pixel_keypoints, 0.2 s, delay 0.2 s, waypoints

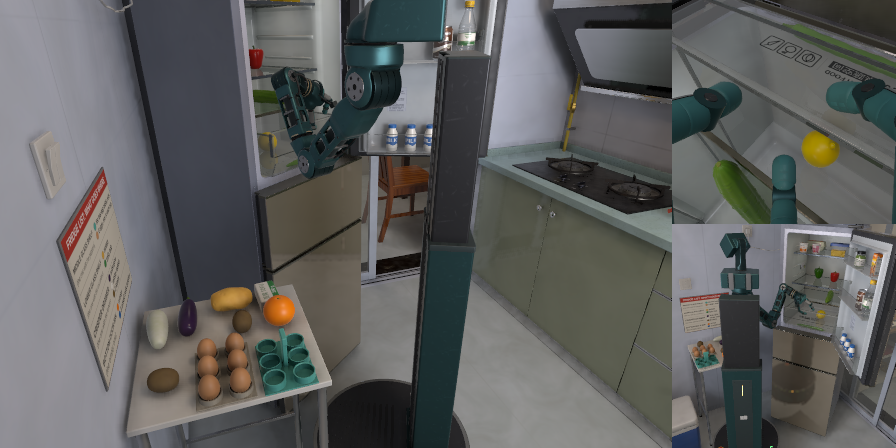R -76 -381 1507, 7 37 93, -87 48 -12, 64, tips 0 -40 152, 35 20 152, -35 20 153. Base. Camera 1529, -2 -91 -42

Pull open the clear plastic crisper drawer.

R473314507489337506466356505t500500500i500500500m500500500 B500500499
